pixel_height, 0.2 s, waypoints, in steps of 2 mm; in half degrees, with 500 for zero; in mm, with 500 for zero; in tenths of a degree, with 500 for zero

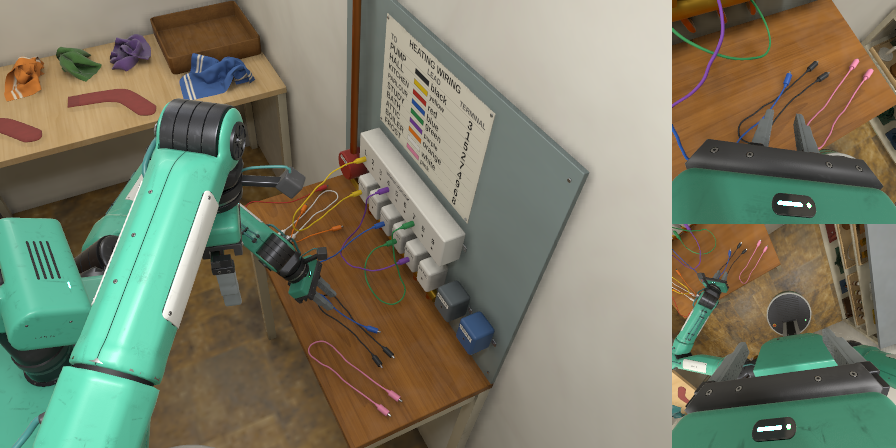R -143 577 456, 0 100 0, 16 0 -99, 110. L -24 1197 814, 61 79 -11, -19 1 -98, 31. Base. Camera 2110, 0 74 67, 100 1 0

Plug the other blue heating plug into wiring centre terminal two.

R230259767 L354314429500516500500 B500500500
